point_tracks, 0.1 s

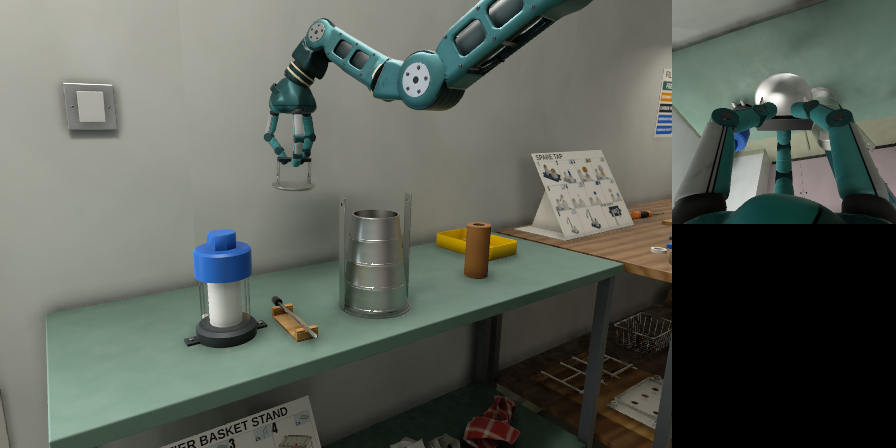R -90 -139 963, -1 98 22, 98 6 -20, 23, tips 0 -19 152, 16 9 152, -20 12 153. Base. Camera 363, 0 -98 -22
0: (291.6, 98.1, 0.937)
1: (282.4, 156.8, 0.968)
2: (302.1, 157.3, 0.959)
3: (0.000, -0.019, 0.152)
4: (0.016, 0.009, 0.152)
5: (-0.020, 0.012, 0.153)
base: (0.000, 0.000, 0.000)

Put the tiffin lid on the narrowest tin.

0: (314.1, 86.5, 0.912)
1: (307.7, 147.2, 0.940)
2: (321.4, 147.4, 0.936)
3: (0.000, -0.016, 0.151)
4: (0.010, 0.007, 0.150)
5: (-0.010, 0.006, 0.149)
